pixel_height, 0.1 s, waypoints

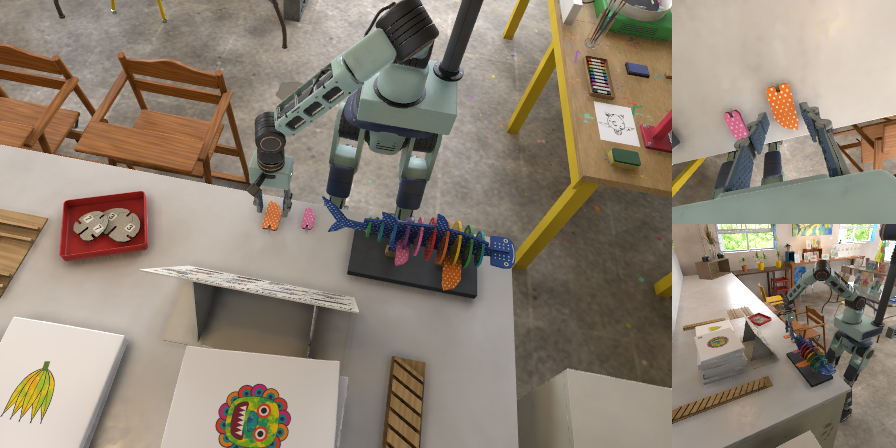R -77 1058 736, 0 100 0, -99 0 16, 56. Base. Camera 1100, 7 83 55, 100 -9 0

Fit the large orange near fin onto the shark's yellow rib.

R272210022500500501500 B500500500
